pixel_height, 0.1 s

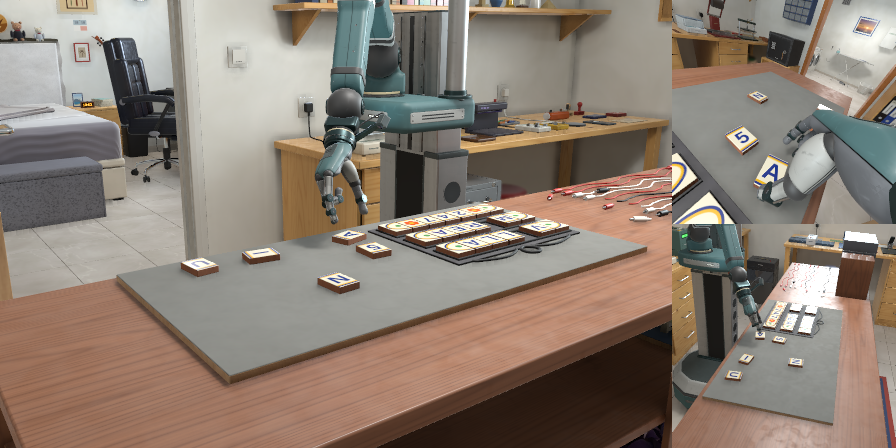R 20 318 1221, 32 90 -28, -65 0 -76, 47, tips 15 4 124, 15 89 125, 7 43 74. Base. Camera 384, 0 27 96, 100 1 0

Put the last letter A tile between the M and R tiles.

R347213063500500500499t500500500i500500500m500500499 B500500500
